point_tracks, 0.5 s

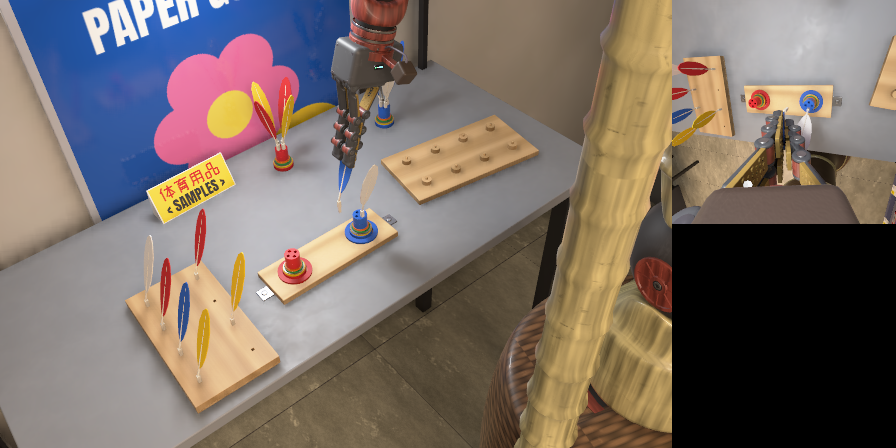R 19 -112 1084, -17 82 55, 78 -23 58, 0. Base. Camera 873, -7 -71 -70
0: (362.1, 78.4, 1.018)
1: (342.0, 151.5, 1.078)
2: (351.9, 149.4, 1.090)
base: (0.000, 0.000, 0.000)

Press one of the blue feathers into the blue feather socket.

0: (386.1, 70.9, 1.042)
1: (365.8, 143.0, 1.102)
2: (375.2, 140.8, 1.114)
